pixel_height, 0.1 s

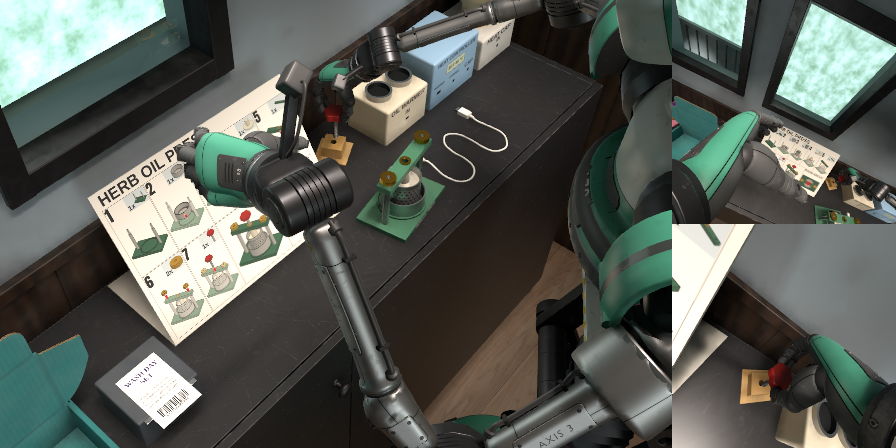R -1 1033 1219, -1 100 1, -75 -1 67, 37, tips 15 22 124, 23 74 125, 6 74 125, -10 40 58, -21 39 53. L -98 606 662, 15 55 82, 99 -6 -14, 96, tips 15 12 123, 21 -106 124, 4 -106 125, -13 -107 122, -28 -104 102. Base. Camera 1150, 0 75 66, 100 0 0

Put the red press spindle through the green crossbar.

R346105149500487500485t501511498i499494499m500494499r500501499l500500499 L248140544 B500500500
